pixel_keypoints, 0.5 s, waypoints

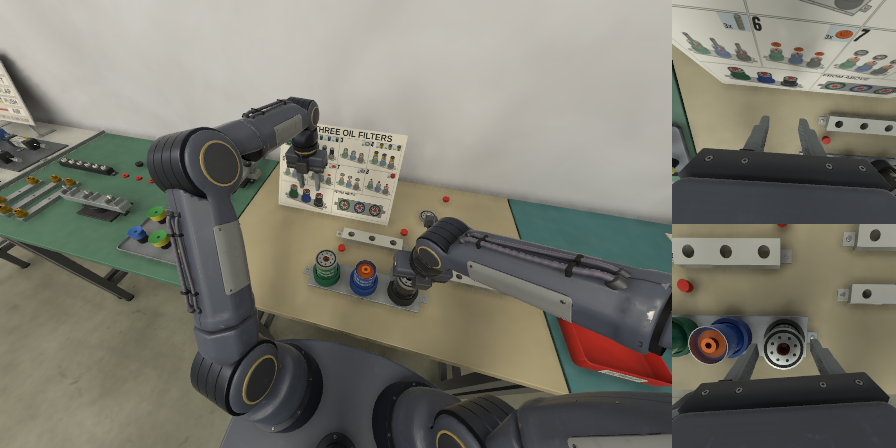R 186 136 564, 4 47 88, 99 12 -10, 74. L -83 -124 714, 0 64 77, 97 19 -17, 42. Base. Camera 621, 0 -64 -77

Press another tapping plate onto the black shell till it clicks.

R589531495554568473593576473 L469391500 B500500500
